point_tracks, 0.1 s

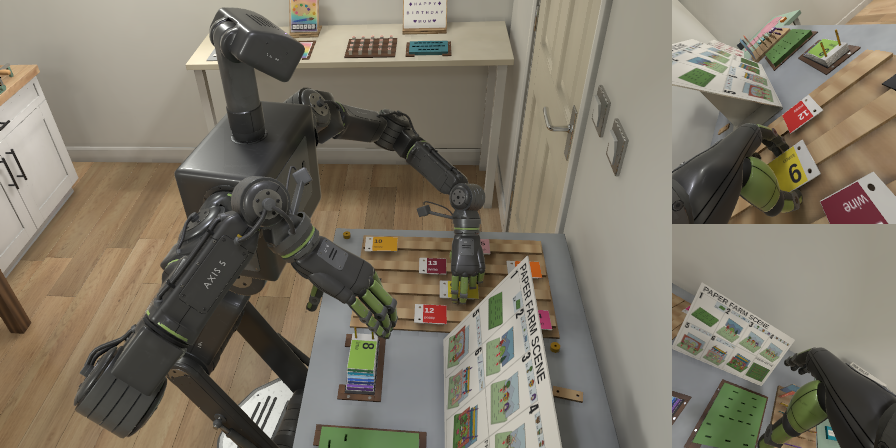R 21 128 876, 7 78 63, 95 13 -27, 96, tips 15 -12 123, 21 106 124, 4 106 125, -13 107 122, -28 104 102. L 295 155 1447, 8 78 62, 12 -62 77, 57, tips 15 -11 124, 24 -82 125, 6 -83 125, -10 -40 66, -21 -39 59. Base. Camera 1069, -7 -78 -63
0: (344.0, 248.8, 0.800)
1: (311.7, 303.6, 0.891)
2: (387.8, 317.3, 0.860)
3: (0.015, -0.012, 0.123)
4: (0.021, 0.106, 0.124)
5: (0.004, 0.106, 0.125)
6: (-0.013, 0.107, 0.122)
7: (-0.028, 0.104, 0.102)
10: (459.8, 249.8, 1.373)
11: (456.7, 276.4, 1.476)
12: (457.9, 298.8, 1.417)
13: (0.015, -0.011, 0.124)
14: (0.024, -0.082, 0.125)
15: (0.006, -0.083, 0.125)
16: (-0.010, -0.040, 0.066)
17: (-0.021, -0.039, 0.059)
base: (0.000, 0.000, 0.000)

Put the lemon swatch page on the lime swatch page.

0: (344.1, 248.6, 0.801)
1: (311.8, 303.5, 0.892)
2: (387.9, 317.1, 0.860)
10: (459.8, 249.8, 1.373)
11: (456.8, 278.8, 1.470)
12: (457.7, 296.4, 1.423)
13: (0.015, -0.017, 0.124)
14: (0.024, -0.079, 0.125)
15: (0.006, -0.081, 0.125)
16: (-0.010, -0.040, 0.063)
17: (-0.021, -0.039, 0.056)
